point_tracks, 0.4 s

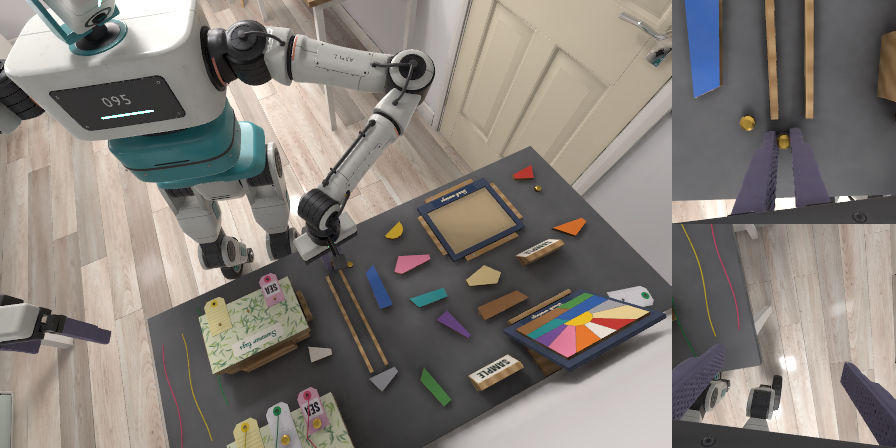R -506 222 638, 9 46 88, -99 14 3, 128. L -9 95 841, 9 47 88, -85 49 -18, 14. Base. Camera 1598, -9 -47 -88
0: (6.6, 328.6, 0.532)
1: (104.8, 335.4, 0.636)
2: (28.9, 345.5, 0.640)
10: (326.1, 240.8, 0.735)
11: (325.5, 264.7, 0.838)
12: (337.3, 257.6, 0.844)
base: (0.000, 0.000, 0.000)

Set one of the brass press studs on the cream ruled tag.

0: (6.5, 328.5, 0.532)
1: (104.8, 335.4, 0.636)
2: (28.8, 345.5, 0.640)
10: (304.4, 238.3, 0.667)
11: (309.3, 263.1, 0.771)
12: (316.9, 258.5, 0.774)
